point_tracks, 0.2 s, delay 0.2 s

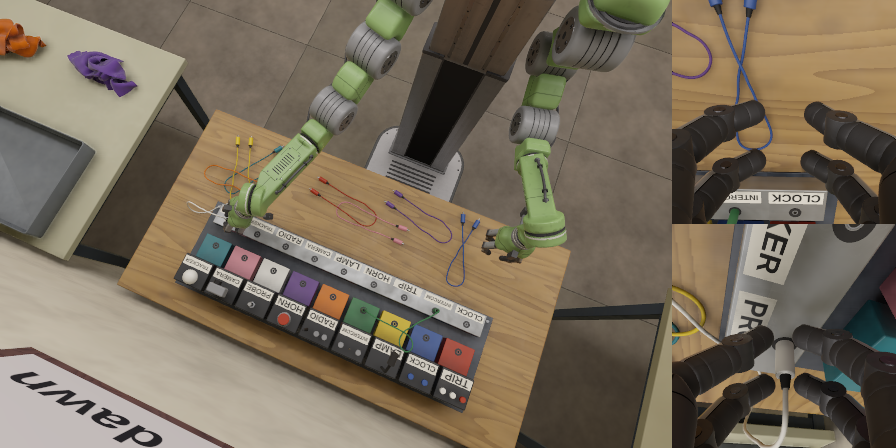R -323 -13 1210, -45 20 87, -6 97 -25, 11, tips 18 -14 147, 18 14 147, -18 14 147, -18 -14 147. L 455 71 1088, 0 24 97, 92 39 -10, 24, tips 18 20 147, 18 -20 147, -18 -20 147, -18 20 147. Base. Camera 1237, 0 -25 -97
0: (241.0, 210.3, 1.106)
1: (232.3, 214.1, 1.214)
2: (231.0, 223.7, 1.206)
3: (0.018, -0.014, 0.147)
4: (0.018, 0.014, 0.147)
5: (-0.018, 0.014, 0.147)
6: (-0.018, -0.014, 0.147)
10: (516.2, 239.5, 0.972)
11: (504.4, 251.2, 1.086)
12: (489.3, 245.0, 1.090)
13: (0.018, 0.020, 0.147)
14: (0.018, -0.020, 0.147)
15: (-0.018, -0.020, 0.147)
16: (-0.018, 0.020, 0.147)
base: (0.000, 0.000, 0.000)

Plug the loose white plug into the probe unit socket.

0: (243.6, 205.9, 1.060)
1: (238.5, 208.7, 1.174)
2: (236.8, 222.9, 1.163)
3: (0.018, -0.020, 0.147)
4: (0.018, 0.020, 0.147)
5: (-0.018, 0.020, 0.147)
6: (-0.018, -0.020, 0.147)
10: (516.4, 239.5, 0.972)
11: (504.5, 251.2, 1.086)
12: (489.5, 245.0, 1.090)
15: (-0.018, -0.019, 0.147)
16: (-0.018, 0.019, 0.147)
